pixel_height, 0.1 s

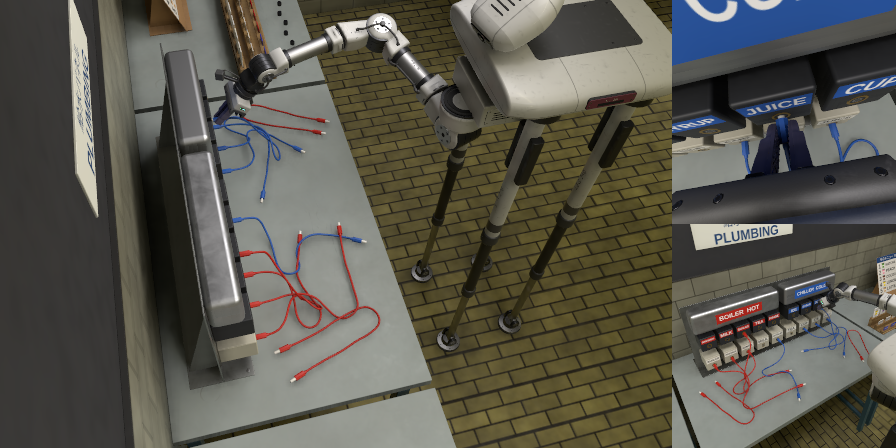R -312 1437 1383, -63 76 -14, -25 -2 97, 12. Base. Camera 1640, 2 82 57, 100 -3 0

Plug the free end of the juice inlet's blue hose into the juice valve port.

R211118203499500503488 B500500500
